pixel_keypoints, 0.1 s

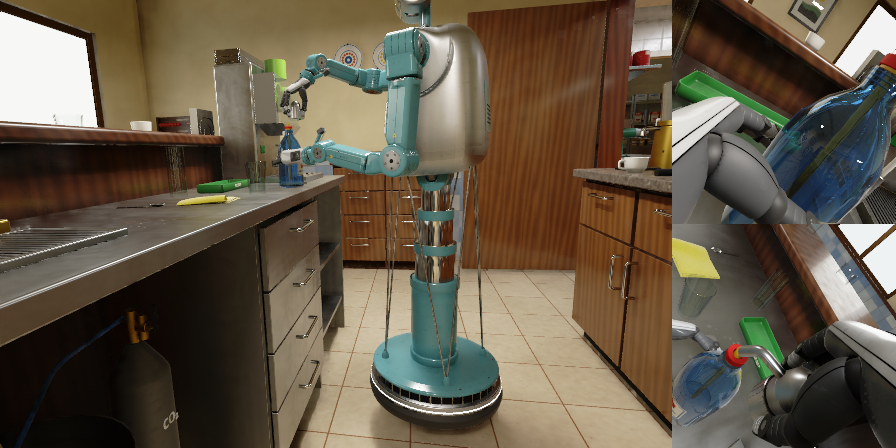R -157 -430 1525, 3 98 18, -90 10 -42, 36, tips 16 20 124, 21 72 125, 4 71 125. L -171 -233 1472, -14 8 99, 99 -6 15, 96, tips 15 10 124, 21 -101 126, 4 -103 125. Base. Camera 1026, -4 -98 -18

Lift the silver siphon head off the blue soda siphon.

R465291537470337537461337536t502534489i499477493m500489497 L455389474469401476438403476t500502499i500495499m500497500 B500500500
